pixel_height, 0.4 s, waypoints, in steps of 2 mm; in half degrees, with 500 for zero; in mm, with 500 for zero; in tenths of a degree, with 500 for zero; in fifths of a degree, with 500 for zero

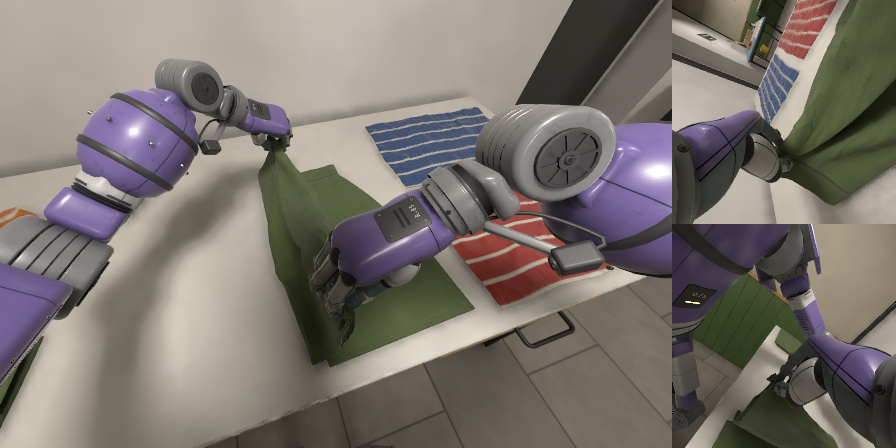R 13 283 113, -29 95 -9, -91 -30 -30, 0, tips 19 45 122, 22 61 126, 3 59 125, -12 53 122. L -143 357 500, -17 88 44, -95 -3 -32, 0, tips 18 -46 122, 22 -60 126, 4 -58 125, -13 -52 122. Base. Head 0 52. Camera 1278, 0 79 62, 100 0 0

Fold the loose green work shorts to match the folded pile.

R389292486498500504499t502532480i498474488m501487494r500500500 L286149454499499502500t503468481i497528487m501512494r500500500 B500500500 E500501
